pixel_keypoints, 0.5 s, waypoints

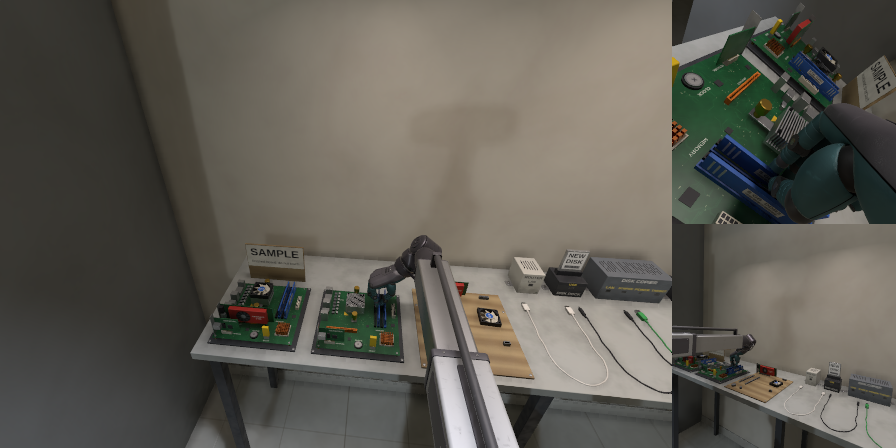R 135 244 1015, -3 85 52, -100 -7 7, 0, tips 15 42 120, 24 53 121, 6 53 122, -8 29 64, -16 31 56. Base. Camera 782, 0 -85 -52

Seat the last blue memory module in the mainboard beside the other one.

R546577510545620509539619509t511548457i493471483m497472479r500500500l500500501
